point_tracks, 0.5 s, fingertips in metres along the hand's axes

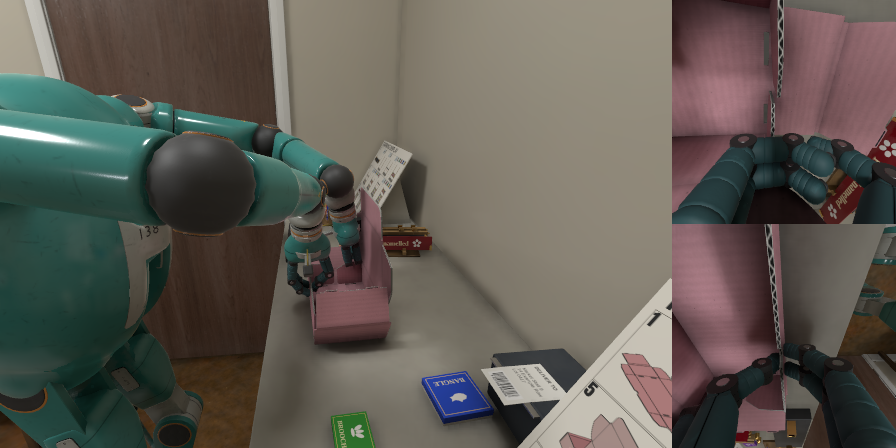R -57 135 748, -1 80 60, -99 8 -11, 0, tips 0 -9 144, 12 5 146, -12 5 145. L 42 107 858, 17 84 51, -16 -48 86, 0, tips 0 31 129, 12 22 94, -12 21 94. Base. Camera 425, -2 -94 -33
0: (306.5, 243.0, 0.676)
1: (313.4, 285.0, 0.749)
2: (304.2, 285.9, 0.747)
3 thumb: (0.000, -0.009, 0.144)
4 index: (0.012, 0.005, 0.146)
5 middle: (-0.012, 0.005, 0.145)
10: (344.4, 225.5, 0.797)
11: (351.3, 263.9, 0.866)
12: (353.0, 268.7, 0.849)
13 thumb: (0.000, 0.031, 0.129)
14 index: (0.012, 0.022, 0.094)
15 middle: (-0.012, 0.021, 0.094)
base: (0.000, 0.000, 0.000)

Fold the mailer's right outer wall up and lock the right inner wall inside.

0: (307.3, 247.7, 0.680)
1: (314.0, 289.3, 0.753)
2: (304.8, 290.2, 0.750)
3 thumb: (0.000, 0.019, 0.128)
4 index: (0.012, -0.017, 0.134)
5 middle: (-0.012, -0.016, 0.133)
10: (343.6, 228.8, 0.800)
11: (350.1, 266.7, 0.870)
12: (351.7, 271.5, 0.853)
13 thumb: (0.000, 0.031, 0.130)
14 index: (0.012, 0.020, 0.097)
